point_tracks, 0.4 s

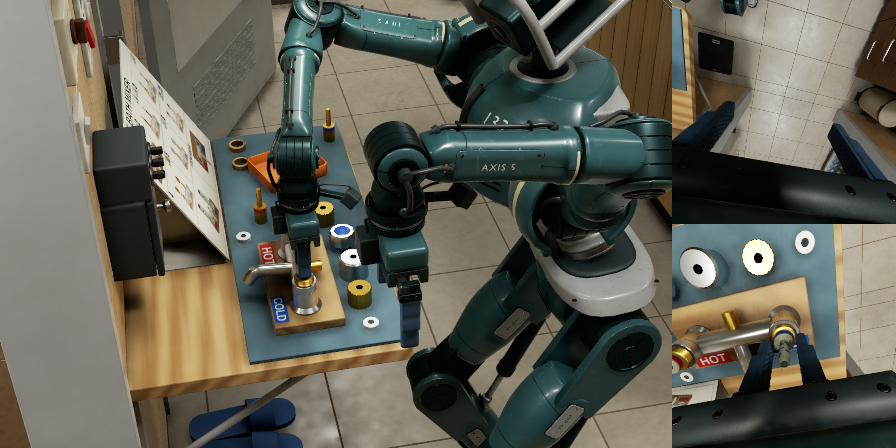R -54 65 1847, 4 80 59, 18 58 -80, 28. L 73 95 1331, 4 80 59, 19 58 -80, 110. Base. Camera 1263, -4 -80 -59
0: (298.0, 203.4, 1.776)
1: (299.8, 254.0, 1.866)
2: (304.3, 271.6, 1.828)
10: (395.7, 221.6, 1.259)
11: (409.5, 339.0, 1.279)
12: (384.1, 269.6, 1.382)
base: (0.000, 0.000, 0.000)

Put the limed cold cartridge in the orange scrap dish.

0: (297.9, 203.0, 1.775)
1: (300.9, 258.3, 1.855)
2: (303.0, 266.3, 1.838)
10: (395.6, 221.7, 1.260)
11: (409.5, 339.0, 1.279)
12: (384.1, 269.7, 1.382)
